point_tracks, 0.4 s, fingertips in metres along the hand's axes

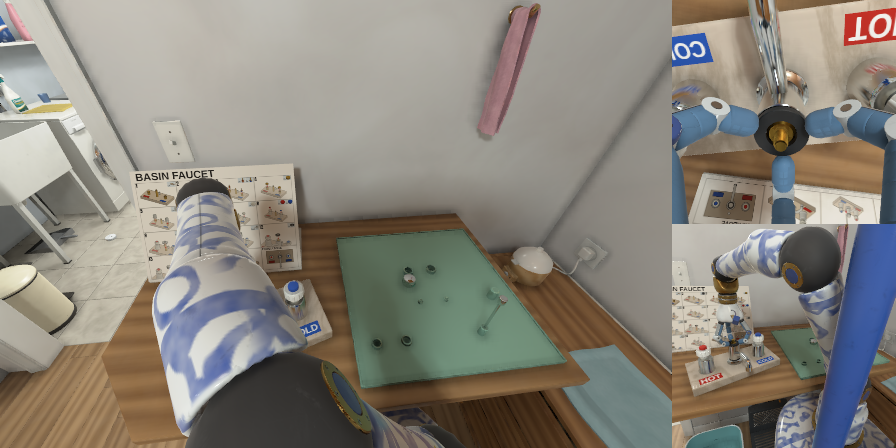R -188 170 525, 1 80 61, -97 -13 19, 37, tips 0 -28 133, 22 12 133, -22 12 133. Base. Camera 571, 0 -78 -62
0: (228.5, 264.7, 0.452)
1: (256.4, 308.0, 0.520)
2: (231.4, 302.7, 0.530)
3 thumb: (0.000, -0.028, 0.133)
4 index: (0.022, 0.012, 0.133)
5 middle: (-0.022, 0.012, 0.133)
base: (0.000, 0.000, 0.000)

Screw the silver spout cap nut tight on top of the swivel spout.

0: (228.5, 264.7, 0.452)
1: (258.6, 308.4, 0.519)
2: (229.4, 302.3, 0.531)
3 thumb: (0.000, -0.032, 0.134)
4 index: (0.027, 0.015, 0.134)
5 middle: (-0.028, 0.015, 0.134)
